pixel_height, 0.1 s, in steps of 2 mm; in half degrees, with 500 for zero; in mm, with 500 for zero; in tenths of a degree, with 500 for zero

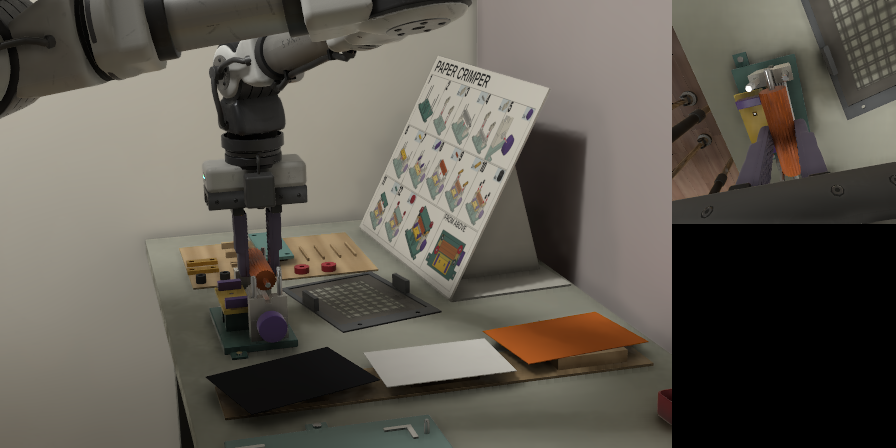R -100 387 1226, 0 100 1, 98 0 22, 23. Base. Camera 1191, -1 27 96, 100 3 0

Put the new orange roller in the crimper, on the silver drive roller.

R258267399500500500496 B500500500
